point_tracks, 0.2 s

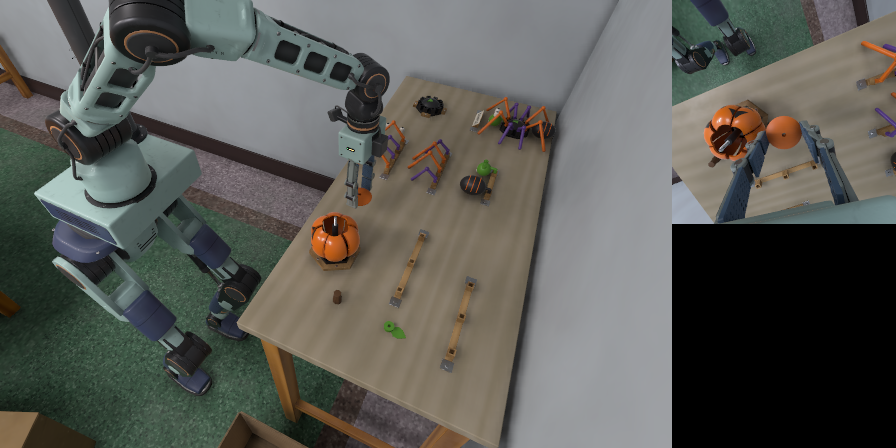R 56 -78 907, 1 65 76, 52 -65 55, 56. Base. Camera 1569, 1 -65 -76
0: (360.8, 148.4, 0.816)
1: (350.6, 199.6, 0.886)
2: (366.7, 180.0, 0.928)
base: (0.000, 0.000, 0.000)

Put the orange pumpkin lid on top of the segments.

0: (345.8, 148.1, 0.777)
1: (336.8, 199.2, 0.851)
2: (351.6, 183.6, 0.884)
